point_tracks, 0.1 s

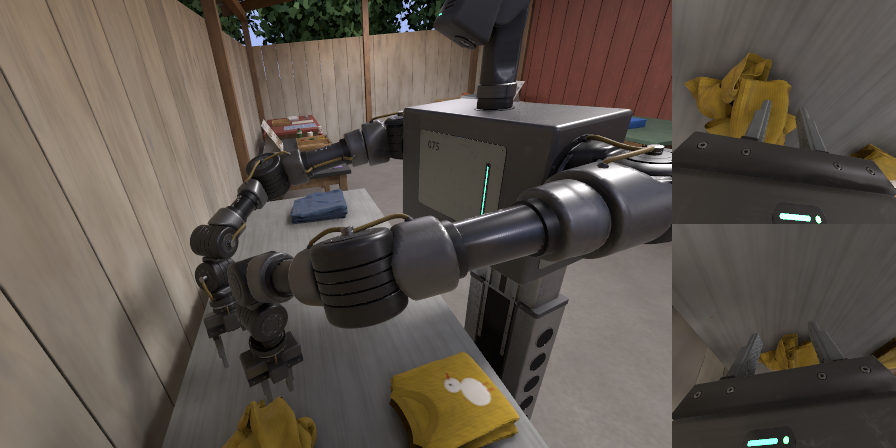R -228 317 760, 26 96 7, 89 -27 36, 65. L -119 349 662, 7 89 45, 86 -28 42, 36. Base. Camera 680, -9 -89 -45
0: (226.6, 307.4, 0.751)
1: (222.9, 361.7, 0.745)
2: (258.1, 346.9, 0.776)
10: (268.9, 347.9, 0.608)
11: (290.5, 382.0, 0.674)
12: (265.7, 395.3, 0.650)
base: (0.000, 0.000, 0.000)

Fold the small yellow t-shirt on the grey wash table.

0: (226.8, 307.5, 0.751)
1: (223.0, 361.8, 0.745)
2: (258.3, 347.0, 0.775)
10: (270.7, 350.1, 0.617)
11: (292.6, 383.1, 0.683)
12: (268.2, 396.5, 0.660)
